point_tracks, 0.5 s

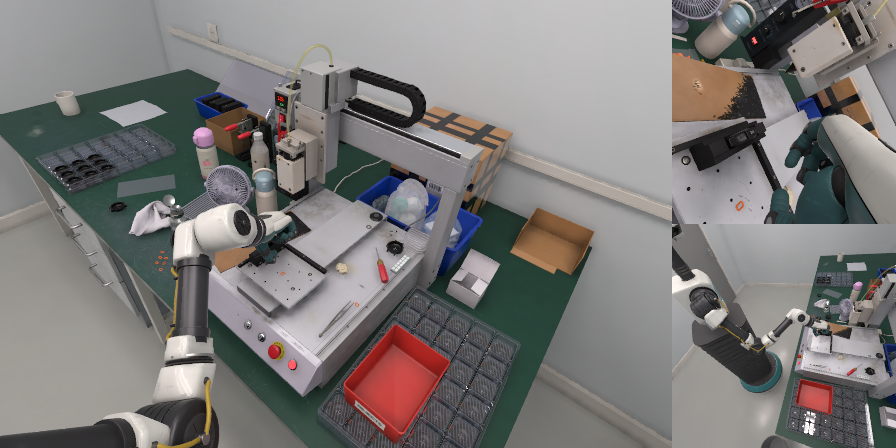R -127 58 818, 26 66 70, 20 -75 63, 12, tips 17 28 106, 17 67 107, 6 43 74, -10 40 66, -21 39 60. Camera 827, 5 -76 -65
0: (256.1, 212.2, 0.734)
1: (276.2, 254.5, 0.808)
2: (280.5, 243.1, 0.829)
3: (0.017, 0.028, 0.106)
4: (0.017, 0.067, 0.107)
5: (0.006, 0.043, 0.074)
6: (-0.010, 0.040, 0.066)
7: (-0.021, 0.039, 0.060)

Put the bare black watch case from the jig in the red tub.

0: (244.0, 210.5, 0.730)
1: (275.7, 245.6, 0.811)
2: (274.9, 234.1, 0.831)
